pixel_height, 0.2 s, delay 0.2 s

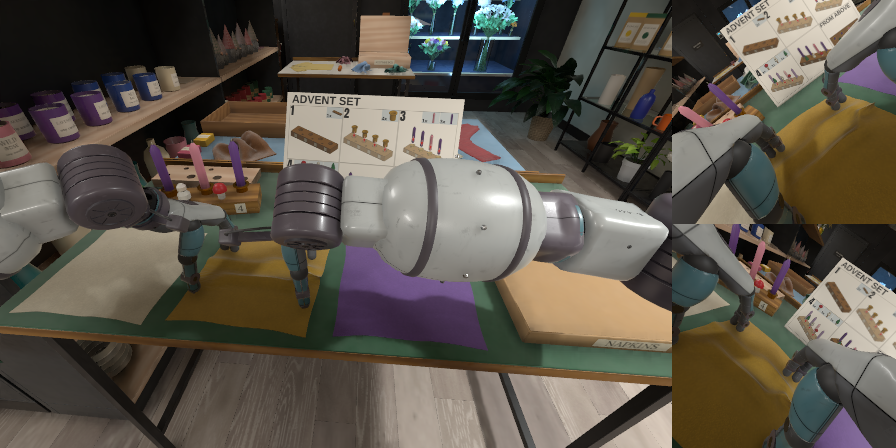R -61 415 395, 0 100 -1, -7 1 100, 98, tips 21 -1 153, 30 117 155, 6 117 155. L -244 416 426, 0 100 -4, -27 -4 -96, 100, tips 21 2 153, 30 -118 155, 6 -118 155. Base. Head 4 37. Camera 446, 0 60 80, 100 0 0

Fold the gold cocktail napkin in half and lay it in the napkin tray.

R303273028500500500502t500499500i500501500m500501500 L213262028t500500500i500500500m500499500 B500500500 E500500
